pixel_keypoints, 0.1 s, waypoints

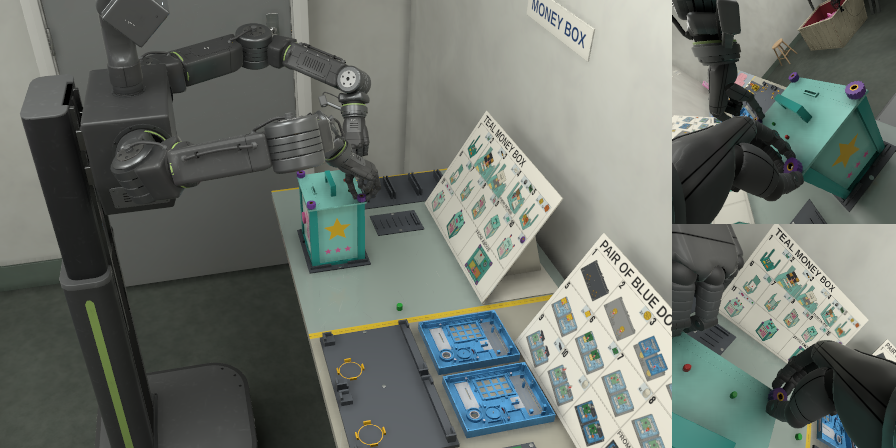R 60 -68 1660, 2 82 57, 100 -7 6, 12, tips 13 25 104, 19 49 105, 4 51 105, -9 36 47, -18 35 43. L 34 -145 1770, 2 82 57, 1 -57 82, 11, tips 17 -28 104, 21 -54 106, 4 -49 104, -8 -34 49, -18 -34 44. Base. Camera 1092, -2 -82 -58

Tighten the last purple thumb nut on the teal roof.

R526386500521455501530455500t500510497i500497499m500496499r500500500l501499501 L511346499512408497512414502t495491497i499507498m501502499r500501501l500500500 B500500500
